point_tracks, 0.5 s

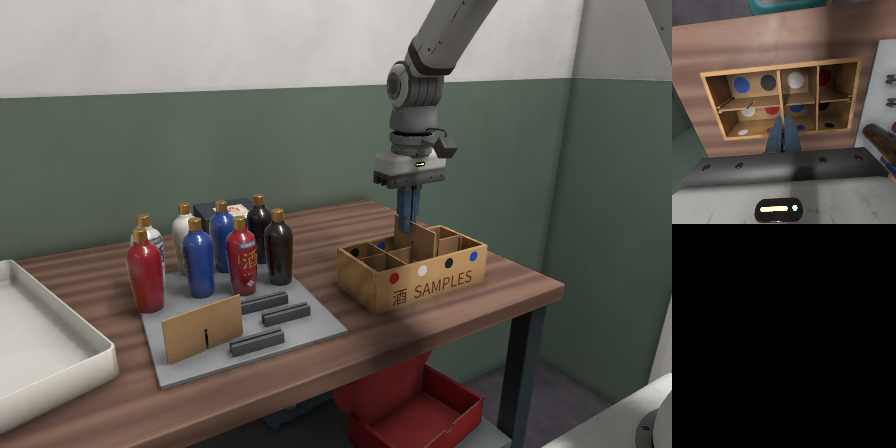R 119 0 780, 0 94 34, -87 17 -46, 2. Base. Camera 363, 0 -94 -33
0: (410.1, 152.0, 0.738)
1: (411.2, 221.9, 0.785)
2: (400.8, 224.1, 0.774)
base: (0.000, 0.000, 0.000)

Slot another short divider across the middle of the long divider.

0: (409.0, 176.0, 0.752)
1: (409.9, 243.5, 0.798)
2: (400.5, 245.8, 0.788)
